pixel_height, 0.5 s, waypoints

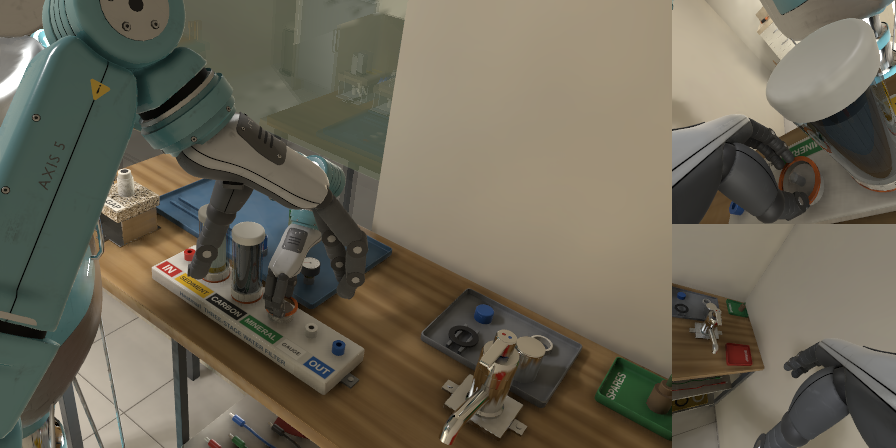R -20 305 404, 0 100 0, 100 0 2, 96, tips 15 -12 123, 21 106 124, 4 106 125. L -21 703 847, 0 100 0, 31 0 95, 39, tips 16 -20 124, 24 -73 125, 6 -75 125. Base. Camera 771, 5 53 84, 99 -10 0

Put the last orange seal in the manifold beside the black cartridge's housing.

R272269466 L281305053500500500485t501489498i499504499m500507498 B500500500
